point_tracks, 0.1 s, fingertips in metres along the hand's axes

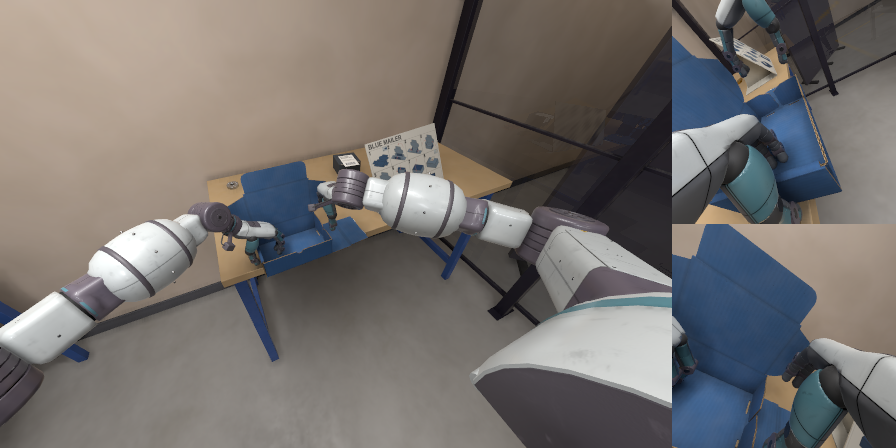R -28 -35 826, -4 60 80, -30 -77 56, 86, tips 21 5 153, 30 111 155, 6 111 154. L -238 107 841, 0 75 67, -76 43 -48, 62, tips 22 -17 153, 31 -99 154, 6 -100 154. Base. Head -25 42. Camera 664, 0 -74 -67
0: (327.5, 187.7, 0.730)
1: (331.4, 224.8, 0.796)
2: (322.8, 201.6, 0.856)
3 thumb: (0.021, 0.005, 0.153)
4 index: (0.030, 0.111, 0.155)
5 middle: (0.006, 0.111, 0.154)
10: (259.6, 228.6, 0.761)
11: (255.9, 259.7, 0.821)
12: (277.1, 248.0, 0.860)
13 thumb: (0.022, -0.017, 0.153)
14 index: (0.031, -0.099, 0.154)
15 middle: (0.006, -0.100, 0.154)
base: (0.000, 0.000, 0.000)
head: (-0.436, 0.732)

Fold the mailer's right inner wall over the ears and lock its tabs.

0: (340.1, 187.9, 0.722)
1: (340.7, 222.3, 0.803)
2: (335.9, 196.1, 0.852)
3 thumb: (0.021, 0.004, 0.153)
4 index: (0.029, 0.111, 0.155)
10: (262.0, 231.8, 0.770)
11: (256.6, 262.9, 0.826)
12: (278.3, 251.6, 0.868)
13 thumb: (0.021, -0.017, 0.153)
14 index: (0.032, -0.102, 0.155)
15 middle: (0.007, -0.100, 0.155)
